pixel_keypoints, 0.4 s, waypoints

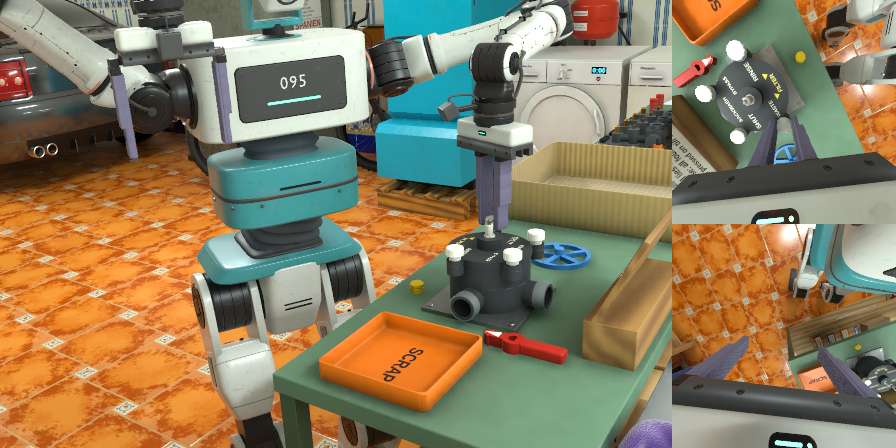R -230 -122 1042, 7 94 34, 91 -20 35, 128. L 264 -8 1186, 7 94 34, -52 -25 82, 25. Camera 528, -7 -94 -34

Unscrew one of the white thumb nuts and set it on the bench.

R332253500294388501392364500 L656385499645482503666495495
